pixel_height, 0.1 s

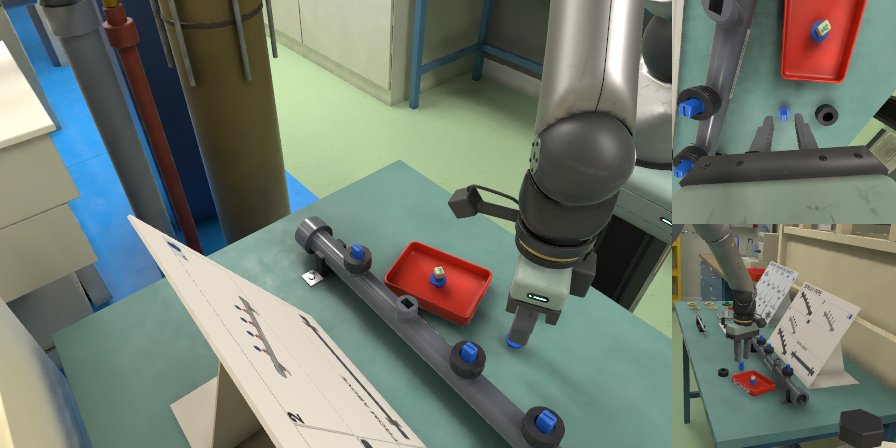R 191 465 332, 0 100 0, 40 0 92, 30. Camera 515, -3 68 73, 100 4 0

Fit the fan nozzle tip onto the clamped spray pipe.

R518327034500500500500
